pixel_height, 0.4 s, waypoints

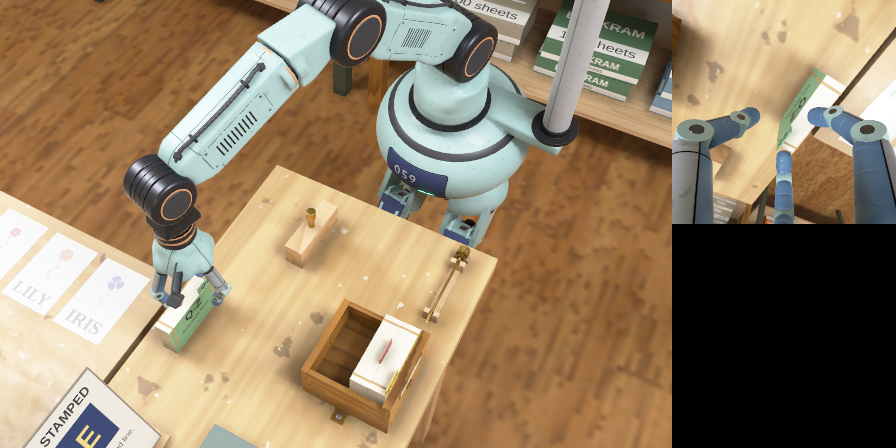R -224 1014 599, 4 100 -2, -87 5 48, 55, tips 0 -36 147, 31 18 146, -31 18 146. Base. Camera 1143, 0 81 58, 100 0 0

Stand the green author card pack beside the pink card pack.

R172283124502500504501t500501500i500500500m500500500 B500500500
